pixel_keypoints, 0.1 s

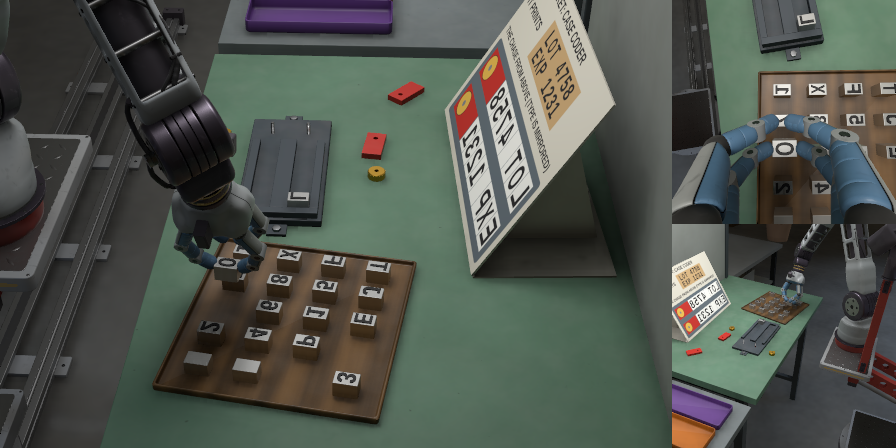R -133 32 1358, 9 48 87, 98 11 -16, 5, tips 18 -13 143, 18 8 142, -18 21 146, -18 -20 146. Camera 927, -1 -80 -60

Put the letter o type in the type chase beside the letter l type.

R398419523403490521418493522t500500500i500500500m500488496r500512496
